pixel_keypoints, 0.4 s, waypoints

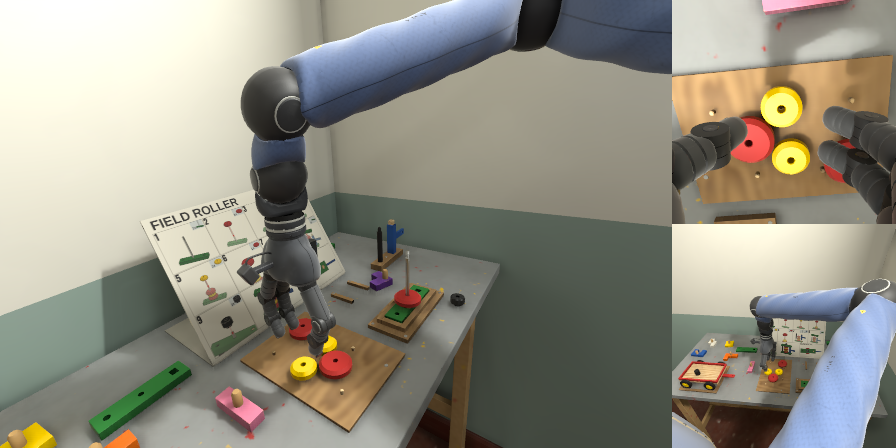R -61 182 525, 7 95 32, -69 -18 70, 59, tips 0 -41 176, 15 40 178, -15 40 177. Base. Camera 423, -7 -94 -32

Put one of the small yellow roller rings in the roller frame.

R454566497475678498450648496t500500500i500500500m500500500 B500500500
